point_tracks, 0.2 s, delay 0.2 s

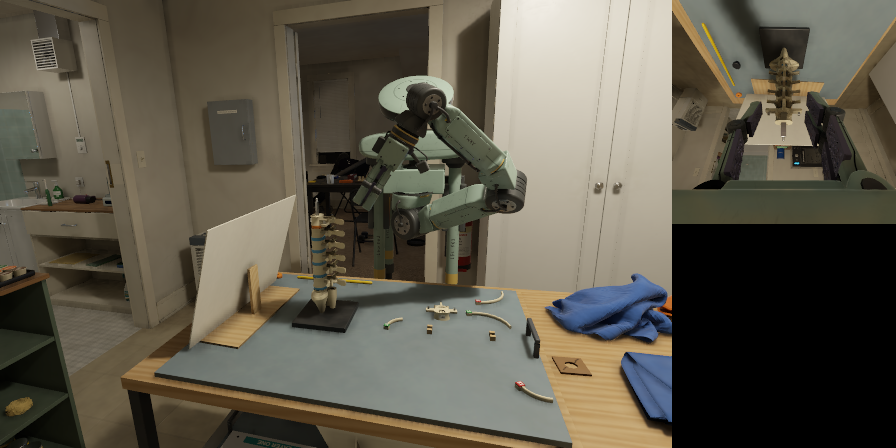R 74 -64 907, -48 81 35, -27 25 -93, 56. Base. Camera 1355, -4 -97 -24
0: (393.6, 151.4, 0.865)
1: (369.6, 193.0, 0.943)
2: (363.3, 198.8, 0.872)
base: (0.000, 0.000, 0.000)

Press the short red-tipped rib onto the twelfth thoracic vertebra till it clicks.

0: (393.8, 151.4, 0.865)
1: (369.7, 193.0, 0.943)
2: (363.6, 198.8, 0.872)
base: (0.001, 0.058, 0.001)
